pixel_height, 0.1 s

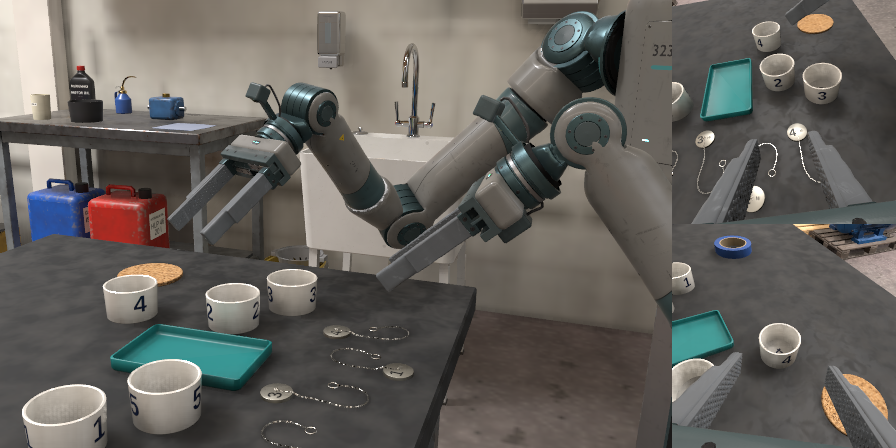R -197 255 899, -61 60 -52, -62 4 78, 93. L 76 257 733, -72 66 22, 31 1 95, 54. Camera 360, 0 27 96, 100 -1 0

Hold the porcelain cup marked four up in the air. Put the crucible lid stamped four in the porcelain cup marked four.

R179239092505500500500 L381278081500498496500
